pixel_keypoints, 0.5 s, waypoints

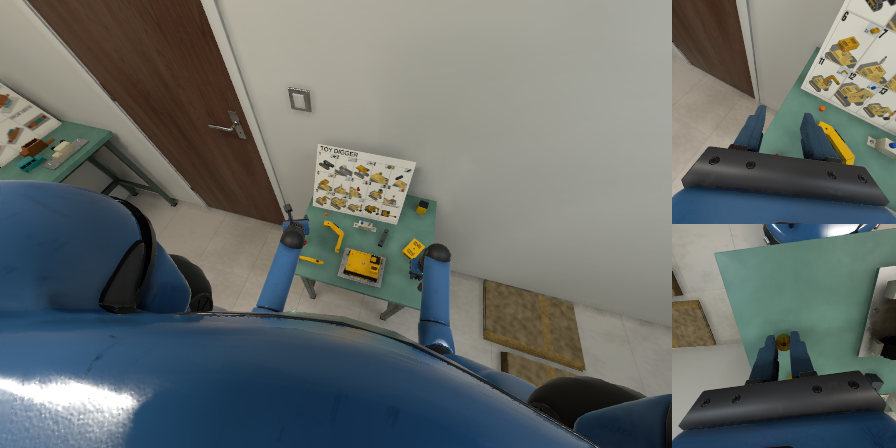R 323 210 904, 1 50 87, -98 -17 11, 20. L -154 -20 929, -6 -34 94, 100 -7 4, 50. Base. Camera 933, 0 -49 -87

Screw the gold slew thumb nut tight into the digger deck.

R568537489563553496557556486 L459507500 B500500500
